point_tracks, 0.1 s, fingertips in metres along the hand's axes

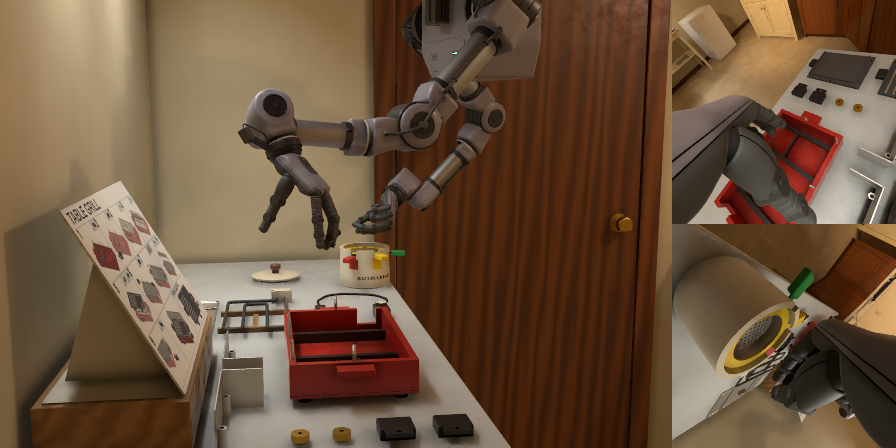R 61 6 2027, -91 27 -32, 42 55 -73, 3, tips 15 37 124, 21 56 126, 5 55 125, -11 41 62, -27 38 56. L -73 17 1295, -22 97 6, -89 -22 40, 96, tips 15 12 123, 26 -105 124, 5 -106 125, -16 -106 122, -40 -102 103. Base. Camera 1334, -1 -99 -15
0: (397.1, 213.3, 2.065)
1: (355.9, 223.1, 2.036)
2: (359.7, 227.8, 2.019)
3 thumb: (0.015, 0.037, 0.124)
4 index: (0.021, 0.056, 0.126)
5 middle: (0.005, 0.055, 0.125)
6 ring: (-0.011, 0.041, 0.062)
7 little: (-0.027, 0.038, 0.056)
10: (307.6, 164.5, 1.287)
11: (264.0, 225.3, 1.318)
12: (322.4, 240.7, 1.271)
13 thumb: (0.015, 0.012, 0.123)
14 index: (0.026, -0.105, 0.124)
15 middle: (0.005, -0.106, 0.125)
16 ring: (-0.016, -0.106, 0.122)
17 little: (-0.040, -0.102, 0.103)
base: (0.000, 0.000, 0.000)

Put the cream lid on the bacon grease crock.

0: (379.9, 210.2, 2.072)
1: (335.8, 220.1, 2.070)
2: (344.9, 230.4, 2.017)
3 thumb: (0.015, 0.015, 0.124)
4 index: (0.023, 0.077, 0.125)
5 middle: (0.005, 0.077, 0.126)
6 ring: (-0.012, 0.040, 0.065)
7 little: (-0.027, 0.038, 0.058)
10: (307.4, 164.5, 1.287)
11: (263.8, 225.2, 1.318)
12: (322.1, 240.6, 1.271)
